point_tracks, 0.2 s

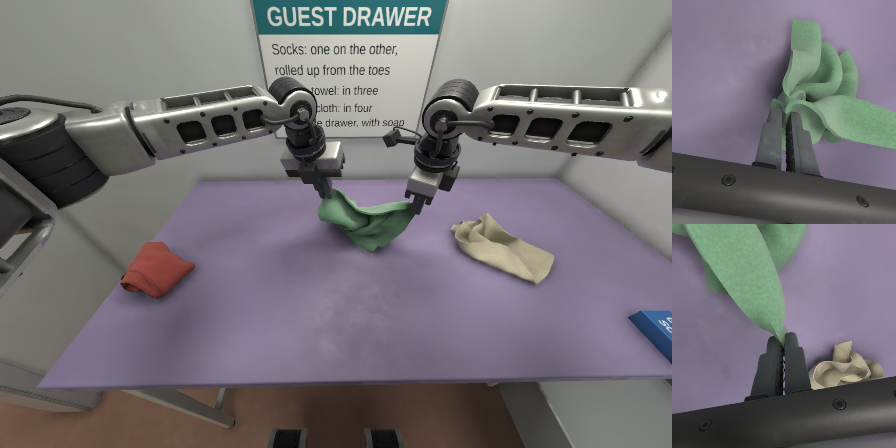R 174 -38 484, 7 58 81, 48 -73 48, 4. L -23 -72 516, 21 53 82, 96 5 -28, 6. Base. Head 0 43. Camera 1246, 0 -73 -68
0: (431.7, 160.3, 0.387)
1: (414.6, 209.4, 0.478)
2: (418.1, 201.6, 0.490)
10: (308.9, 149.5, 0.417)
11: (330.4, 191.4, 0.512)
12: (319.6, 191.3, 0.519)
base: (0.000, 0.000, 0.000)
head: (0.000, 0.750)

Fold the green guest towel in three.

0: (429.1, 143.3, 0.371)
1: (412.5, 195.1, 0.467)
2: (415.1, 188.3, 0.476)
10: (298.4, 135.7, 0.398)
11: (323.3, 180.5, 0.495)
12: (312.4, 179.1, 0.505)
